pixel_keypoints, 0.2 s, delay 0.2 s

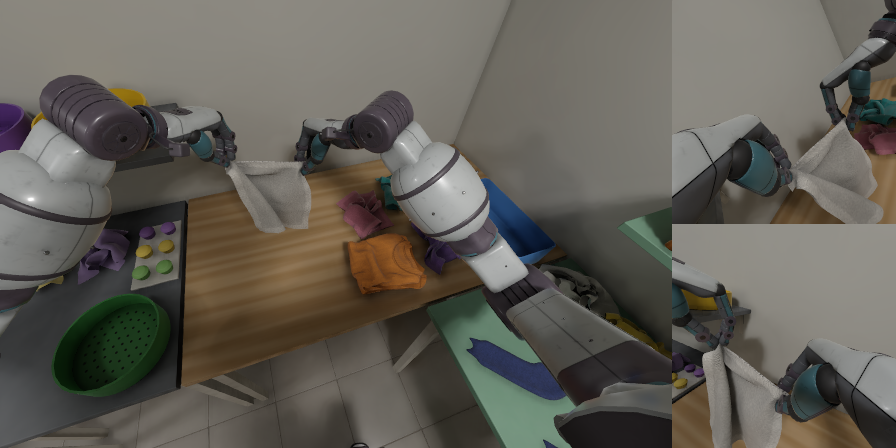R -78 -145 652, -44 57 69, -41 -81 41, 0, tips 22 50 154, 32 66 155, 4 59 154. L -255 -146 593, 6 41 91, -25 89 -39, 0, tips 24 -57 152, 30 -75 153, 8 -66 156. Base. Head -7 51. Camera 694, 0 -63 -78

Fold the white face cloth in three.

R485332436471403455468392461t504537483i496475488m503490494 L361344522386410516390401516t501471485i499517493m499515492 B500500500
